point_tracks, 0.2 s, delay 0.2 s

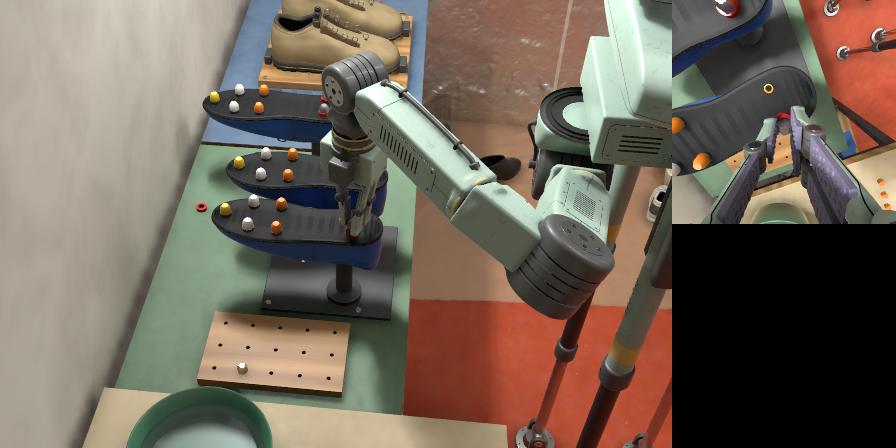R 26 -12 1298, 0 71 70, 86 35 -36, 13. Base. Camera 1869, 0 -71 -70
0: (353.0, 154.4, 1.214)
1: (342.5, 211.2, 1.304)
2: (361.5, 218.9, 1.292)
base: (0.000, 0.000, 0.000)

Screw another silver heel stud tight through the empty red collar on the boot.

0: (352.9, 160.1, 1.221)
1: (346.1, 217.7, 1.309)
2: (357.6, 222.4, 1.302)
